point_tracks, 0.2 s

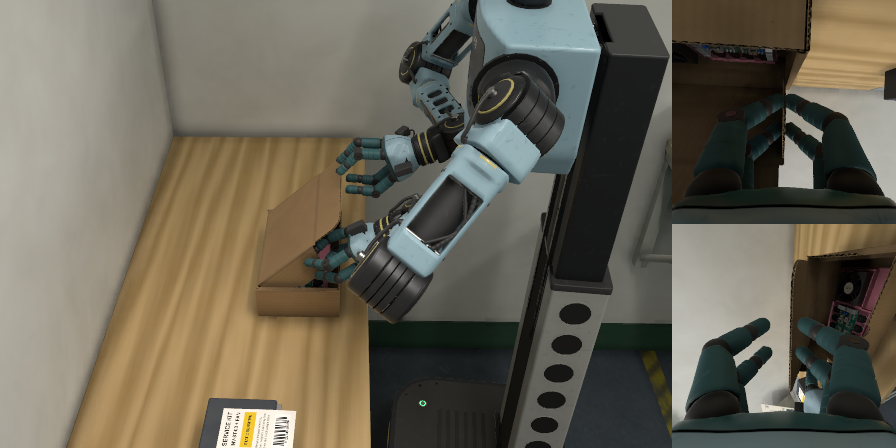R 23 -95 1418, -93 29 25, 38 73 57, 28, tips 18 -22 131, 19 22 131, -19 22 131, -19 -22 131. L -36 75 1380, -86 39 32, 2 65 -76, 0, tips 18 7 131, 19 -7 130, -19 -7 130, -19 7 130. Base. Camera 1045, 0 -78 -63
0: (408.0, 152.8, 1.389)
1: (342.5, 162.8, 1.405)
2: (351.9, 182.2, 1.432)
3: (0.018, -0.022, 0.131)
4: (0.019, 0.022, 0.131)
5: (-0.019, 0.022, 0.131)
6: (-0.019, -0.022, 0.131)
10: (373.3, 238.8, 1.342)
11: (315.5, 268.0, 1.373)
12: (315.5, 260.4, 1.388)
13: (0.018, 0.007, 0.131)
14: (0.019, -0.007, 0.130)
15: (-0.019, -0.007, 0.130)
16: (-0.019, 0.007, 0.130)
base: (0.000, 0.000, 0.000)

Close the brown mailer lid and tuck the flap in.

0: (405.2, 156.1, 1.390)
1: (340.6, 167.7, 1.408)
2: (348.4, 183.8, 1.431)
3: (0.018, -0.018, 0.131)
4: (0.019, 0.018, 0.131)
5: (-0.019, 0.017, 0.131)
6: (-0.019, -0.017, 0.131)
10: (373.4, 238.7, 1.343)
11: (315.6, 268.0, 1.373)
12: (315.6, 260.4, 1.388)
13: (0.019, -0.003, 0.126)
14: (0.019, 0.007, 0.123)
15: (-0.019, 0.008, 0.123)
16: (-0.019, -0.008, 0.123)
